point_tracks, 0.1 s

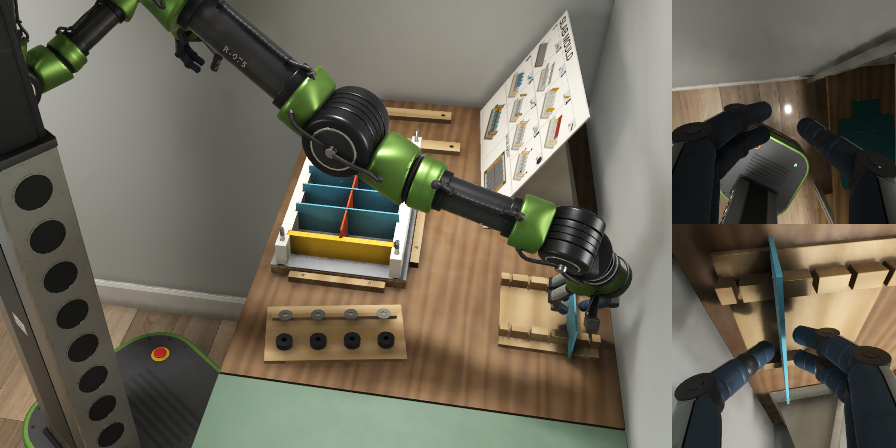R 386 128 1252, -2 43 90, -99 -16 5, 15, tips 0 -17 145, 12 16 147, -12 15 146. L -293 -360 1745, 16 54 83, 93 19 -30, 22, tips 0 20 145, 12 -19 146, -12 -19 146. Base. Camera 1833, 0 -76 -64
0: (598.1, 275.2, 1.144)
1: (584.8, 304.1, 1.251)
2: (563.0, 300.5, 1.253)
3: (0.000, -0.017, 0.145)
4: (0.012, 0.016, 0.147)
5: (-0.012, 0.015, 0.146)
10: (187.8, 23.3, 1.646)
11: (212.9, 64.5, 1.739)
12: (196.6, 62.2, 1.751)
13: (0.000, 0.020, 0.145)
14: (0.012, -0.019, 0.146)
15: (-0.012, -0.019, 0.146)
base: (0.000, 0.000, 0.000)

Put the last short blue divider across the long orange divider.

0: (598.0, 275.3, 1.144)
1: (584.5, 304.2, 1.251)
2: (563.2, 300.7, 1.253)
3: (0.000, -0.015, 0.145)
4: (0.012, 0.014, 0.146)
5: (-0.012, 0.014, 0.146)
10: (187.7, 23.3, 1.646)
11: (212.9, 64.5, 1.739)
12: (196.5, 62.2, 1.752)
